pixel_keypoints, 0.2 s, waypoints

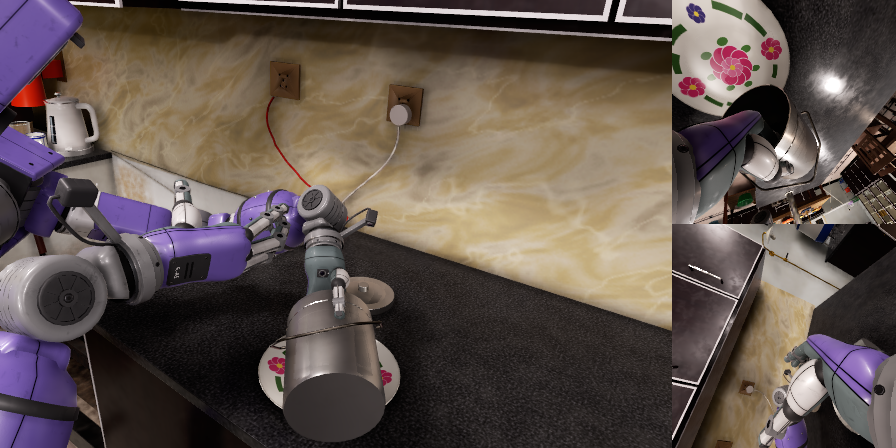R -121 -26 568, 3 -51 86, 96 26 12, 96, tips 15 -12 123, 21 106 124, 4 106 125, -13 107 122. L 4 135 705, 8 31 -95, 4 -95 -30, 0, tips 16 -40 124, 21 -52 125, 4 -53 125, -13 -54 120. Camera 599, 5 -92 -40

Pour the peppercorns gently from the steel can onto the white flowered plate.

R368555500 L495586500502628499501646499t505471485i498520490m500506497r501503499
